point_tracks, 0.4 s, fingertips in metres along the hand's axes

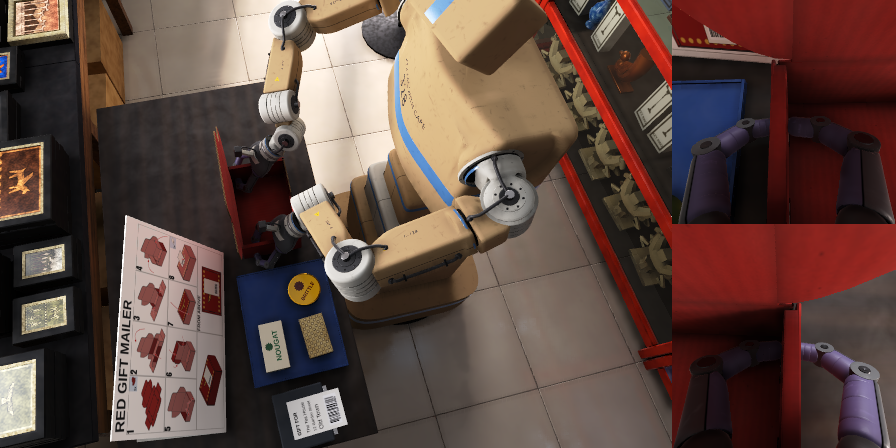R -268 -118 1319, -67 42 61, -23 -90 37, 5, tips 0 -8 129, 0 13 130. L -205 73 1235, -71 45 54, -26 -89 39, 4, tips 0 10 129, 0 -11 130. Base. Camera 1191, 4 -39 -92
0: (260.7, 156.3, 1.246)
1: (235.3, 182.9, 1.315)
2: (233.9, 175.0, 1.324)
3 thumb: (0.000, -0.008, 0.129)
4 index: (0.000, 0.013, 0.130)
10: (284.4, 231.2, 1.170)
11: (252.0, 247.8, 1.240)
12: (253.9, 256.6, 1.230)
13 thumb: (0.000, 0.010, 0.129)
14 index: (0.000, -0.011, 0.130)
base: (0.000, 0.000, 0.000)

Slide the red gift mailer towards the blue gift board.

0: (260.8, 156.7, 1.249)
1: (235.5, 184.0, 1.316)
2: (233.9, 174.7, 1.327)
3 thumb: (0.000, -0.012, 0.129)
4 index: (0.000, 0.016, 0.130)
10: (284.4, 231.5, 1.172)
11: (251.9, 247.3, 1.243)
12: (254.2, 257.7, 1.232)
13 thumb: (0.000, 0.014, 0.129)
14 index: (0.000, -0.014, 0.130)
